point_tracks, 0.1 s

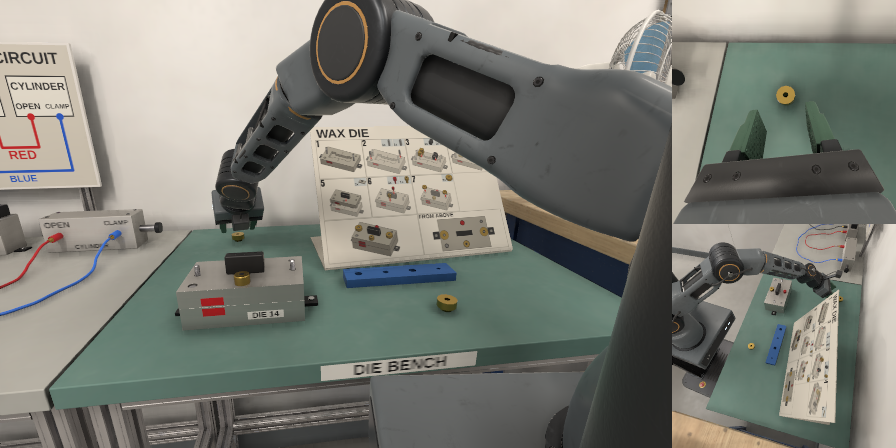R -222 -5 739, -28 42 86, 93 -11 35, 50. Base. Camera 276, -1 -95 -30
0: (237.4, 194.2, 0.635)
1: (219.9, 222.5, 0.726)
2: (252.3, 219.0, 0.751)
base: (0.000, 0.000, 0.000)

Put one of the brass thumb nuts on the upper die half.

0: (238.8, 194.8, 0.675)
1: (219.4, 220.6, 0.763)
2: (249.9, 217.0, 0.792)
